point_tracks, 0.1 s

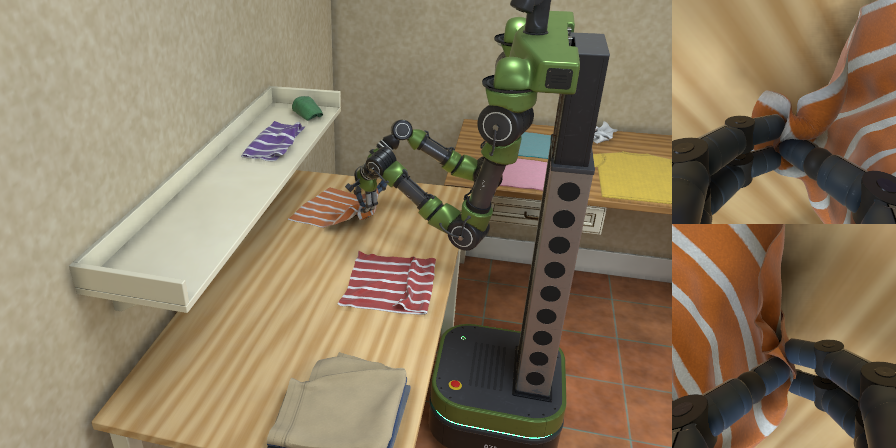R 144 -128 2353, -9 90 43, 94 -6 33, 0, tips 0 -5 141, 12 8 144, -12 7 144. L 96 -58 2215, -3 78 62, -56 -53 64, 0, tips 0 6 141, 12 -8 144, -12 -8 144. Base. Camera 1182, -2 -86 -51
0: (378.6, 156.9, 2.301)
1: (372.0, 188.0, 2.349)
2: (377.0, 187.8, 2.356)
3: (0.000, -0.005, 0.141)
4: (0.012, 0.008, 0.144)
5: (-0.012, 0.007, 0.144)
10: (365.1, 177.4, 2.140)
11: (361.3, 204.7, 2.222)
12: (364.8, 207.6, 2.209)
13: (0.000, 0.006, 0.141)
14: (0.012, -0.008, 0.144)
15: (-0.012, -0.008, 0.144)
base: (0.000, 0.000, 0.000)

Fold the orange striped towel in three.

0: (384.4, 154.7, 2.286)
1: (378.8, 186.6, 2.329)
2: (383.7, 186.2, 2.337)
3: (0.000, 0.010, 0.133)
4: (0.012, -0.006, 0.138)
5: (-0.012, -0.007, 0.138)
10: (371.4, 175.5, 2.118)
11: (369.0, 202.7, 2.201)
12: (372.3, 205.8, 2.188)
13: (0.000, -0.009, 0.133)
14: (0.012, 0.005, 0.138)
15: (-0.012, 0.005, 0.138)
